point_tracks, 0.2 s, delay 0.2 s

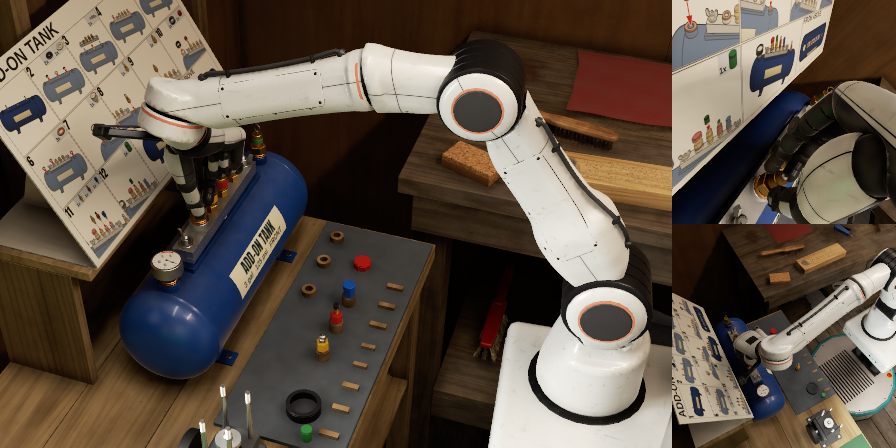R -222 -38 1631, 0 78 63, 12 -62 77, 11, tips 15 49 177, 34 79 178, 8 84 178, -14 61 79, -31 59 72. Base. Camera 1263, 1 -78 -63
0: (189.7, 137.0, 1.555)
1: (194.1, 205.1, 1.619)
2: (198.4, 193.5, 1.643)
3: (0.015, 0.049, 0.177)
4: (0.034, 0.079, 0.178)
5: (0.008, 0.084, 0.178)
6: (-0.014, 0.061, 0.079)
7: (-0.031, 0.059, 0.072)
base: (0.000, 0.000, 0.000)

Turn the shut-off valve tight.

0: (190.4, 137.4, 1.557)
1: (193.7, 208.3, 1.614)
2: (200.1, 191.3, 1.649)
3: (0.021, 0.043, 0.177)
4: (0.034, 0.091, 0.178)
5: (0.008, 0.089, 0.178)
6: (-0.014, 0.058, 0.088)
7: (-0.030, 0.056, 0.080)
